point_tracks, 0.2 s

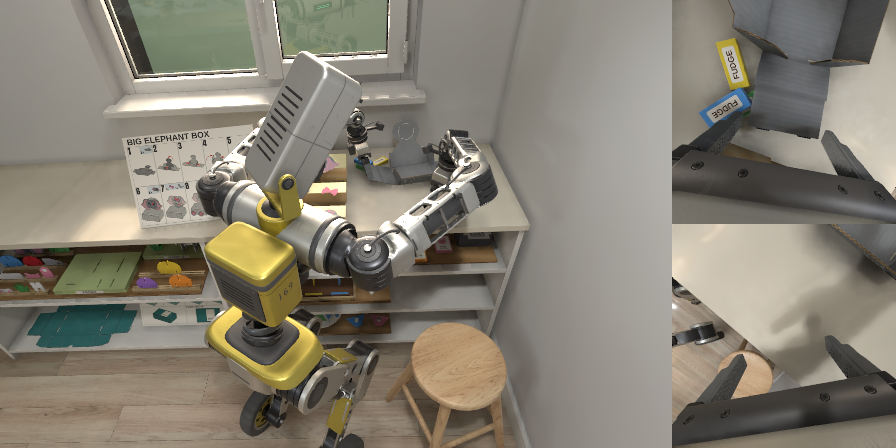R 326 -90 1319, -6 69 73, 57 -58 59, 109. L 110 -206 1509, 26 69 67, 16 65 -74, 110. Base. Camera 923, -5 -74 -67
0: (447.6, 164.9, 1.232)
1: (429.1, 205.9, 1.281)
2: (446.3, 184.0, 1.357)
10: (357.9, 138.5, 1.429)
11: (369.4, 176.3, 1.461)
12: (361.7, 156.5, 1.557)
base: (0.000, 0.000, 0.000)

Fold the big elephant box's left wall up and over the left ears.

0: (447.6, 164.9, 1.232)
1: (429.0, 206.0, 1.281)
2: (446.2, 184.1, 1.357)
10: (357.9, 141.6, 1.437)
11: (369.4, 179.0, 1.469)
12: (361.7, 159.2, 1.565)
